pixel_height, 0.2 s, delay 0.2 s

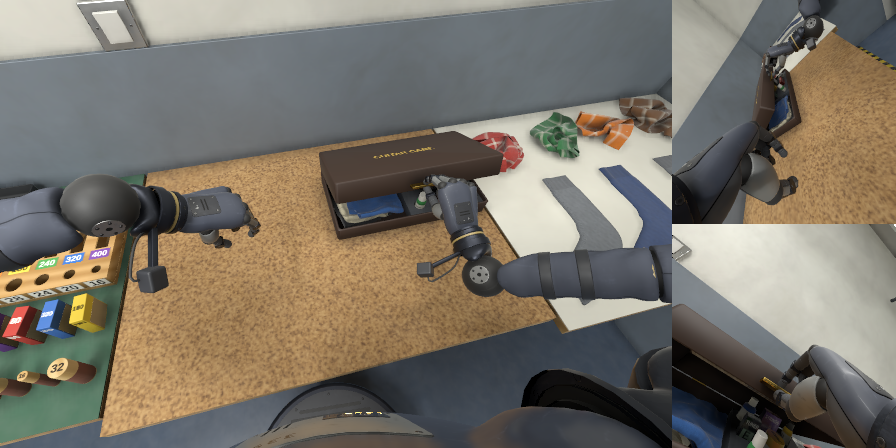R 201 479 438, -20 45 87, -10 -89 44, 0, tips 15 38 123, 17 54 123, 7 45 62, -10 42 56, -22 42 51. L -177 455 289, -3 98 20, -89 7 -45, 18, tips 15 -24 124, 15 -70 125, 6 -44 74, -10 -40 66, -22 -39 59. Base. Head -8 55. Camera 627, 0 82 57, 100 0 0

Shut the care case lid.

R425198118509500501500t502514495i502487495m500500501r500500500l500500500 L238237172500500500501t500500500i500501500m500500500r500500500l500500499 B500500500 E499500
